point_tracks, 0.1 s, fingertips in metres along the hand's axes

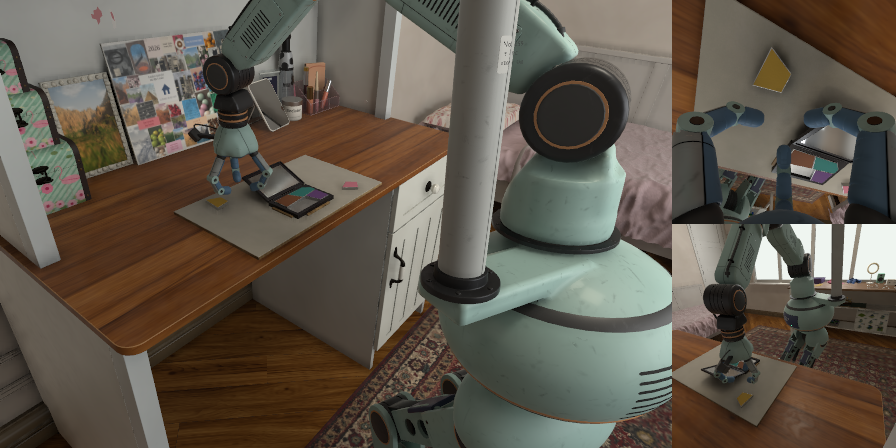R -213 -79 1004, -4 84 54, 66 -39 64, 48, tips 0 -32 133, 27 16 132, -28 16 133. Base. Camera 515, 5 -85 -52
0: (234.0, 136.0, 0.939)
1: (226.1, 192.5, 0.983)
2: (250.6, 182.1, 1.026)
3 thumb: (0.000, -0.032, 0.133)
4 index: (0.027, 0.016, 0.132)
5 middle: (-0.028, 0.016, 0.133)
base: (0.000, 0.000, 0.000)

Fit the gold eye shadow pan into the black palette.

0: (215.3, 139.5, 0.943)
1: (206.7, 195.6, 0.984)
2: (232.8, 186.1, 1.027)
3 thumb: (0.000, -0.031, 0.133)
4 index: (0.028, 0.016, 0.132)
5 middle: (-0.027, 0.016, 0.133)
